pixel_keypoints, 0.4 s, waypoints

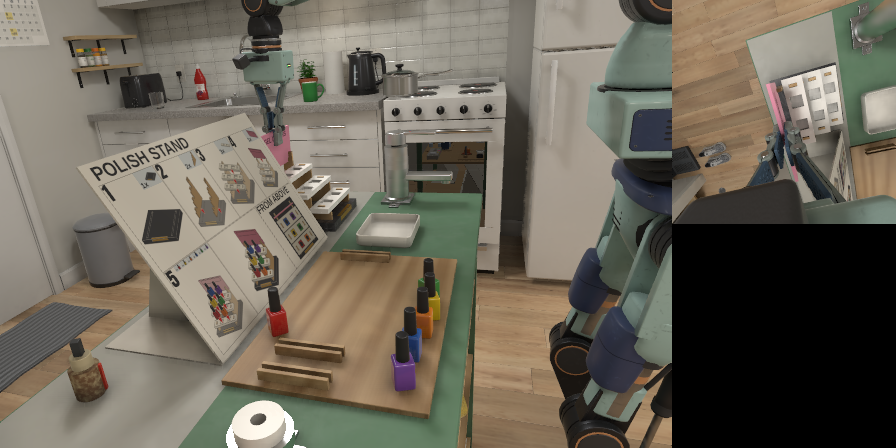R -139 -198 1067, 4 93 37, 95 8 -31, 4. Base. Camera 376, -8 -93 -35

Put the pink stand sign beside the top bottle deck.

R433287501430369503446370498 B500500500
